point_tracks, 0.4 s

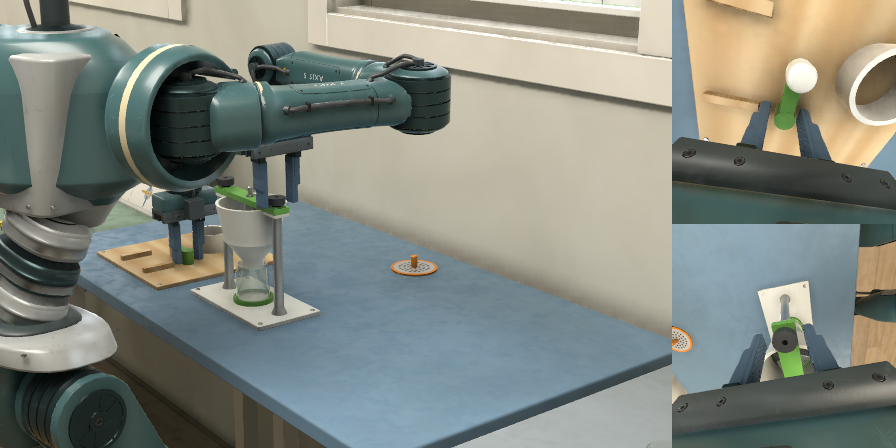R -92 -42 1752, 1 96 29, -79 19 -59, 46. L -271 56 2048, 1 96 28, 81 -18 56, 33. Base. Camera 658, -1 -96 -28
0: (274.0, 120.9, 1.717)
1: (293.4, 192.8, 1.771)
2: (258.9, 200.2, 1.732)
10: (183.3, 190.1, 2.014)
11: (199.5, 250.9, 2.062)
12: (173.9, 256.4, 2.033)
base: (0.000, 0.000, 0.000)

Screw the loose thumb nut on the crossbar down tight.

0: (274.0, 121.0, 1.717)
1: (292.1, 192.4, 1.773)
2: (260.2, 200.6, 1.730)
10: (183.3, 190.2, 2.014)
11: (199.5, 250.9, 2.062)
12: (173.9, 256.4, 2.033)
